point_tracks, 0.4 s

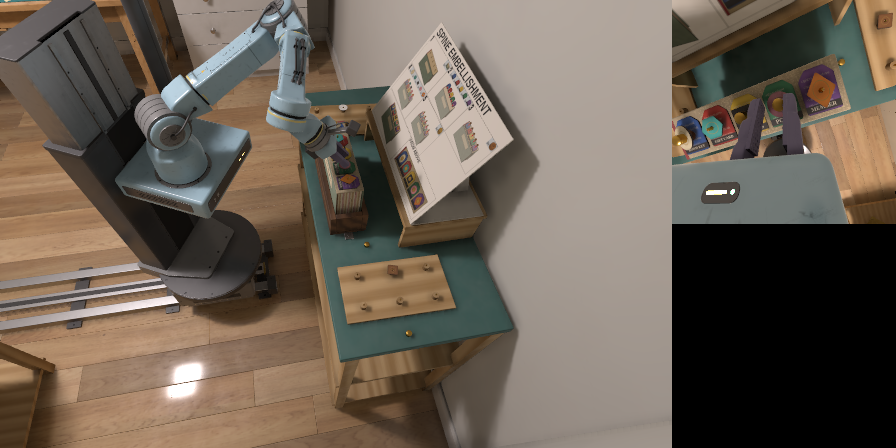R 19 -154 917, 62 44 66, 1 83 -56, 23. Base. Camera 1670, 4 -55 -83
0: (310.4, 130.7, 0.838)
1: (342.7, 153.7, 0.929)
2: (343.0, 166.6, 0.905)
base: (0.000, 0.000, 0.000)

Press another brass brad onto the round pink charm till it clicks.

0: (311.3, 127.8, 0.814)
1: (344.1, 152.6, 0.903)
2: (344.5, 164.5, 0.881)
base: (0.000, 0.000, 0.001)
